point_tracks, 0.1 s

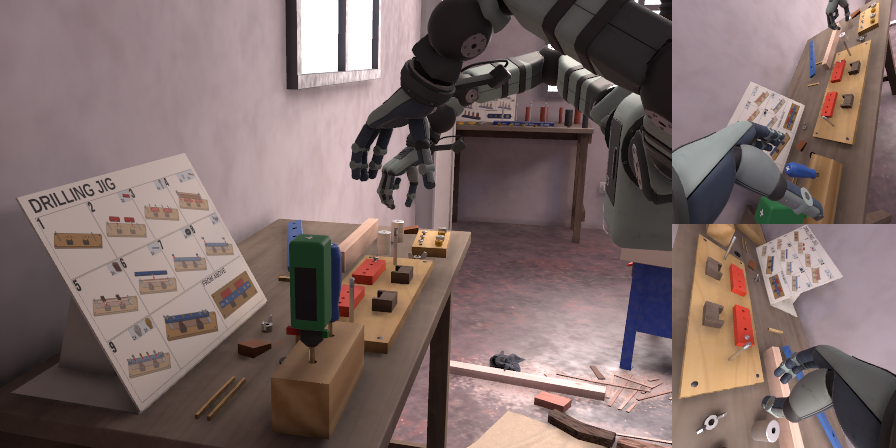R 134 -45 1475, 0 97 23, -92 9 -38, 27, tips 13 20 105, 20 59 106, 6 59 105, -8 34 55. L 78 -60 881, 0 97 23, 69 16 -70, 81, tips 13 10 103, 18 -89 104, 3 -89 105, -11 -90 102. Base. Camera 432, 0 -97 -23
0: (400.0, 144.6, 1.447)
1: (408.4, 200.7, 1.484)
2: (388.6, 202.4, 1.466)
3: (0.013, 0.020, 0.105)
4: (0.020, 0.059, 0.106)
5: (0.006, 0.059, 0.105)
6: (-0.008, 0.034, 0.055)
10: (398.8, 77.8, 0.854)
11: (428.5, 180.1, 0.846)
12: (368.1, 170.9, 0.916)
13: (0.013, 0.010, 0.103)
14: (0.018, -0.089, 0.104)
15: (0.003, -0.089, 0.105)
16: (-0.011, -0.090, 0.102)
base: (0.000, 0.000, 0.000)

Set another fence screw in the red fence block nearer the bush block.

0: (408.1, 149.7, 1.495)
1: (415.8, 203.9, 1.533)
2: (397.3, 205.8, 1.513)
3: (0.013, 0.019, 0.105)
5: (0.006, 0.060, 0.106)
10: (398.5, 77.9, 0.853)
11: (428.4, 180.2, 0.845)
12: (367.9, 171.1, 0.916)
